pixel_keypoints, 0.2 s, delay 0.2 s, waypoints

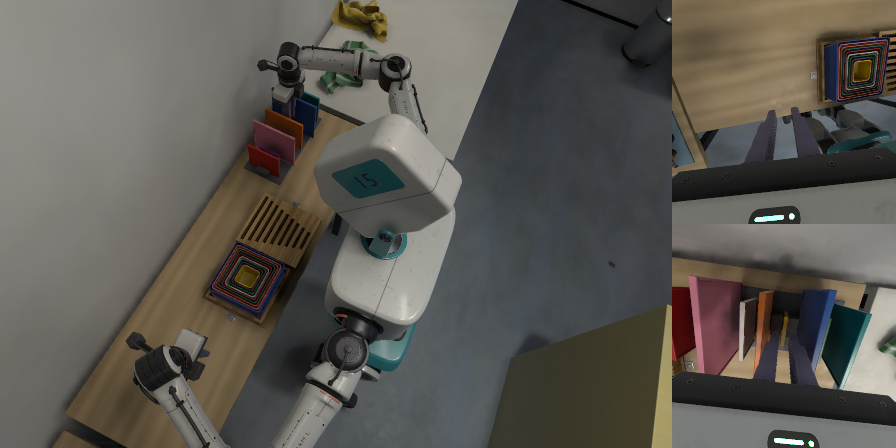R -157 -361 1487, -9 43 90, 43 -79 43, 16. L -313 313 1023, -2 25 97, 40 -89 23, 24. Base. Camera 2172, 10 -43 -90

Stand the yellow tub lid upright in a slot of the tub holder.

R452315529450356527455345527 L347705500368687500359715500 B500500500
